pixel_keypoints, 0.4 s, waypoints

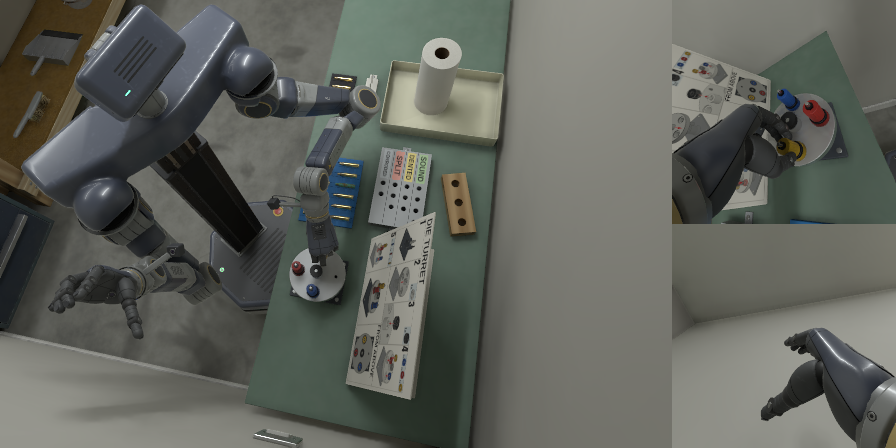R -345 138 669, 42 52 -75, -45 -60 -66, 96, tips 15 -12 123, 21 106 124, 4 106 125, -13 107 122, -28 104 102. L -46 73 1211, 7 33 94, -13 -93 33, 18, tips 17 -31 124, 24 -63 124, 6 -65 124, -10 -40 62, -21 -40 56. Base. Camera 1271, -6 -33 -94

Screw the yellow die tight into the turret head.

R271565500302661500242608500t500500500r500500500 L479519500486533496480543503t499482494i498507498m500510496r500500496l500499497 B500500499
